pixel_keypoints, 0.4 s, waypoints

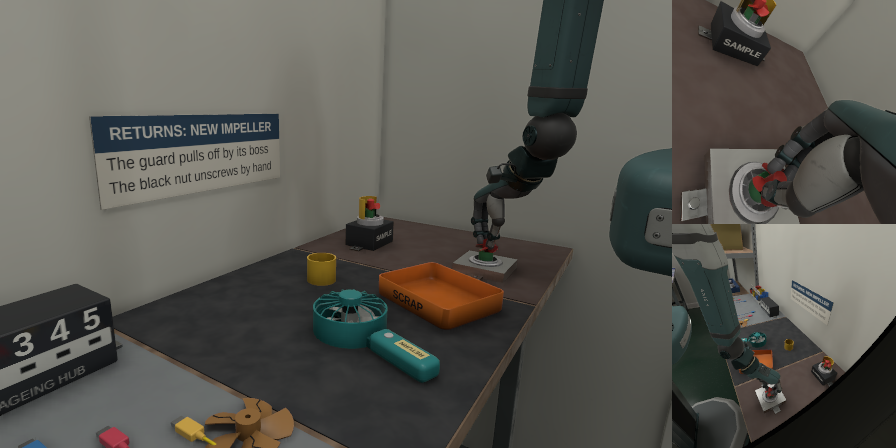R 288 31 871, -3 96 26, -23 -26 94, 7, tips 15 35 124, 21 57 124, 4 58 124. Camera 1111, 1 -97 -25

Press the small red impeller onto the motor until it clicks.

R656426500651522502646518495t501510497i500495498m500497499
